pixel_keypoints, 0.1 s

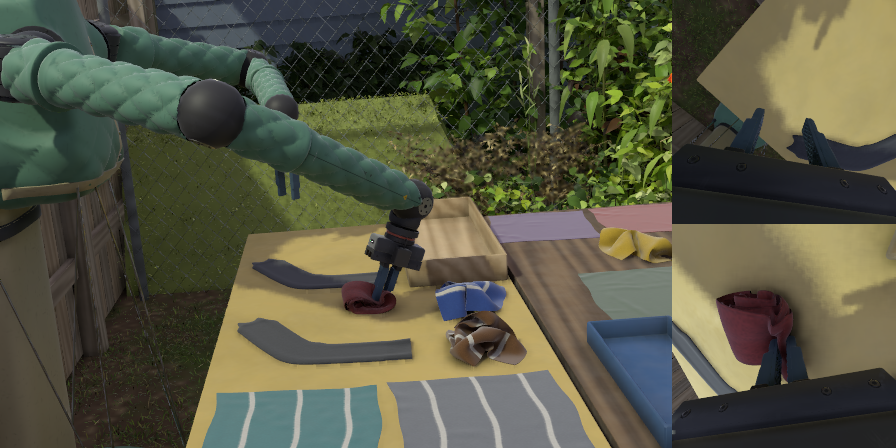R 93 149 1887, -30 94 14, 91 23 35, 9. L -121 -80 2315, 7 96 28, 61 18 -77, 50. Base. Camera 679, -8 -96 -27

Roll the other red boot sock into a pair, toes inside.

R561525501539605501549608500 L448383500460455500444449500 B500500500
